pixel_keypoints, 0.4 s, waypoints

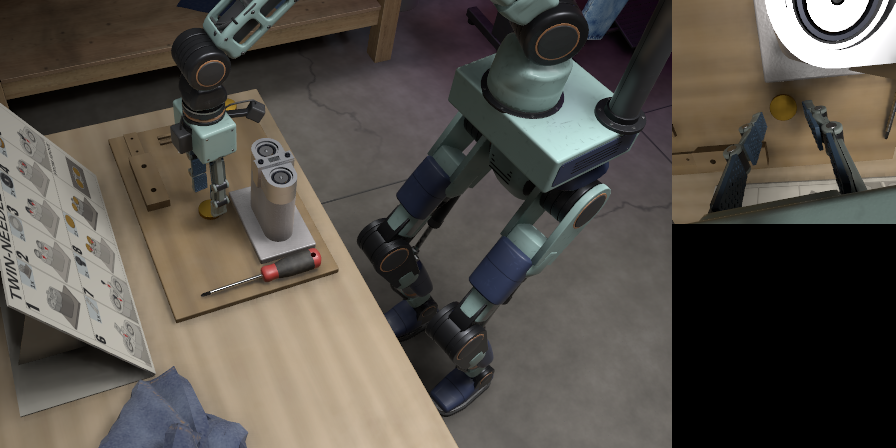R -214 -53 1302, -9 64 77, 56 67 -49, 53. Camera 1851, 9 -63 -77

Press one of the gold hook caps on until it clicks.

R372379503364434503384477503
